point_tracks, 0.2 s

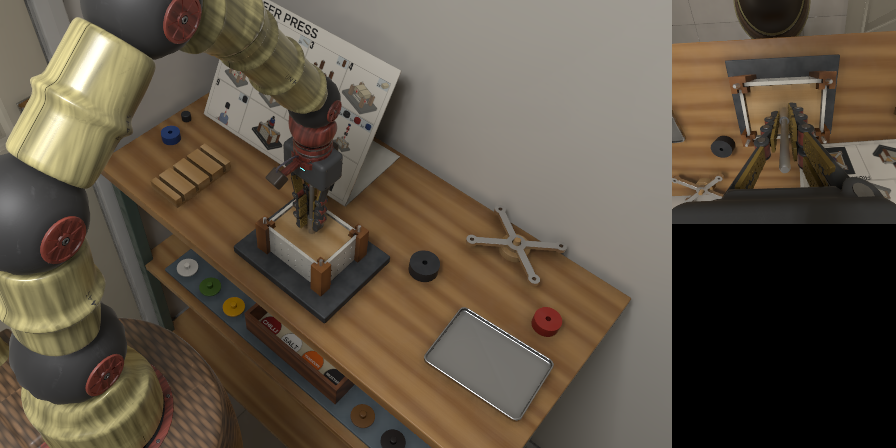R -43 -11 1237, -3 62 78, -74 -54 40, 14. Base. Camera 1081, 3 -62 -78
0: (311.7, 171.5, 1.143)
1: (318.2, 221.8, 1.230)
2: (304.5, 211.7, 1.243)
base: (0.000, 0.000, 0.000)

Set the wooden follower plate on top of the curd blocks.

0: (311.7, 174.0, 1.147)
1: (317.0, 223.0, 1.235)
2: (305.8, 214.8, 1.246)
